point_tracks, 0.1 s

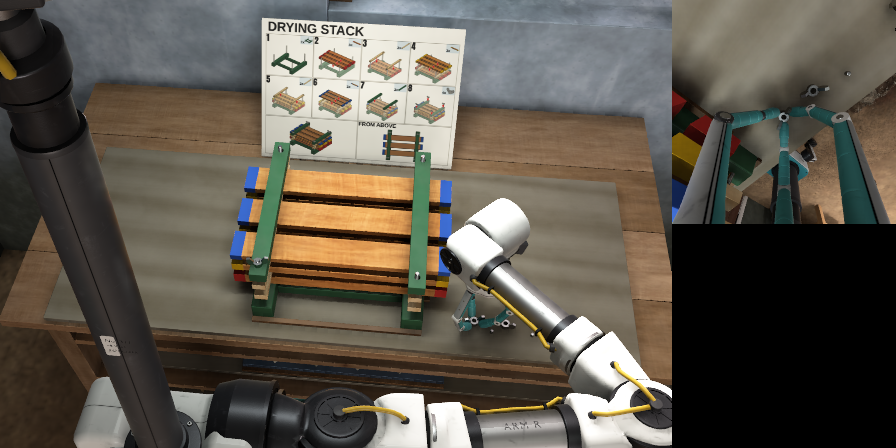R 259 180 1449, 1 59 81, 16 79 -59, 17, tips 0 -14 200, 13 8 200, -13 8 199. Base. Camera 1302, -1 -59 -81
0: (482.2, 285.2, 1.353)
1: (470.6, 310.7, 1.460)
2: (475.8, 327.6, 1.439)
3: (0.000, -0.014, 0.200)
4: (0.013, 0.008, 0.200)
5: (-0.013, 0.008, 0.199)
base: (0.000, 0.000, 0.000)

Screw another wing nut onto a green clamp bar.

0: (482.2, 285.2, 1.353)
1: (471.8, 314.4, 1.455)
2: (474.7, 323.7, 1.444)
3: (0.000, -0.013, 0.200)
4: (0.008, 0.005, 0.200)
5: (-0.009, 0.005, 0.199)
